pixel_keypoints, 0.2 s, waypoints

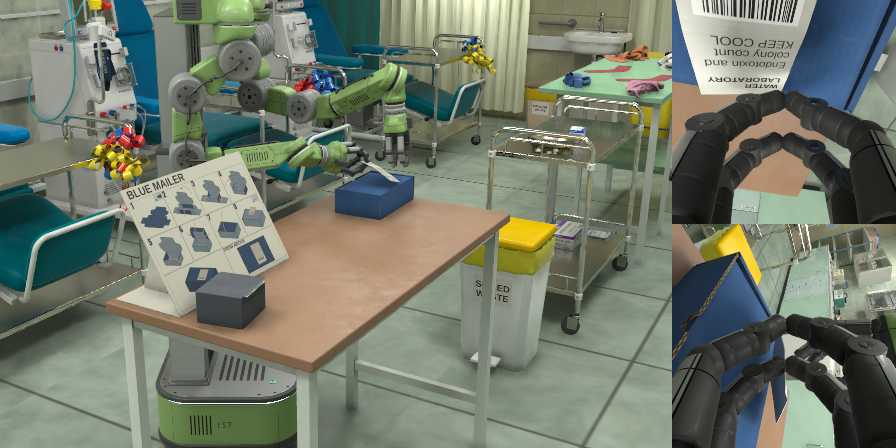R 76 -193 2606, 74 3 67, 32 -89 -31, 0, tips 18 -5 146, 18 8 146, -18 7 146, -18 -6 146. L 192 -186 2602, 10 96 27, 34 -29 90, 0, tips 19 7 146, 18 -6 146, -18 -7 146, -18 6 146. Base. Camera 794, 0 -95 -32

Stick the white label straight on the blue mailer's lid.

R491410501520408501522400499t500503499i500496498m500495498r500504498 L555351489557409491553412489t500498498i500503499m500503499r500497499 B500500500
